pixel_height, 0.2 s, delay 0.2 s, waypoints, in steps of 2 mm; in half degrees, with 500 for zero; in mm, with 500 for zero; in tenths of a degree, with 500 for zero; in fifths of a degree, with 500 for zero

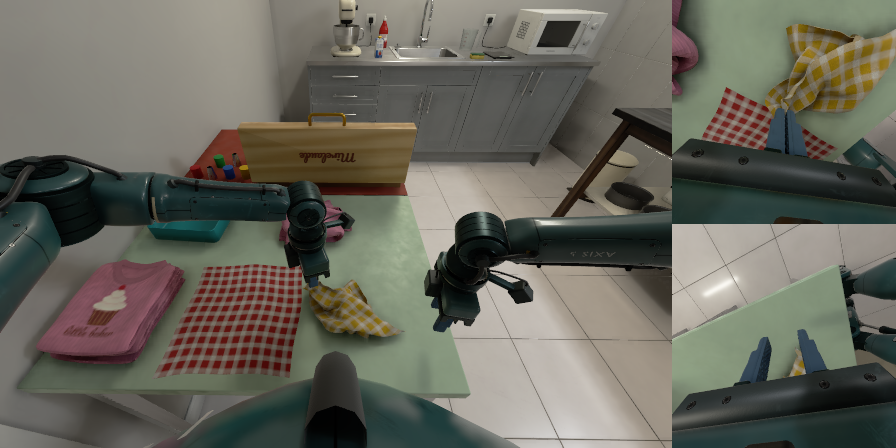R 197 467 246, 0 100 0, -18 0 -98, 37. L -51 473 329, 0 100 0, 33 0 -94, 2. Base. Head 0 43. Camera 1350, 0 68 73, 100 0 0

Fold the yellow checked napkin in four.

R435314440500500500500 L312279438500500500502 B500500500
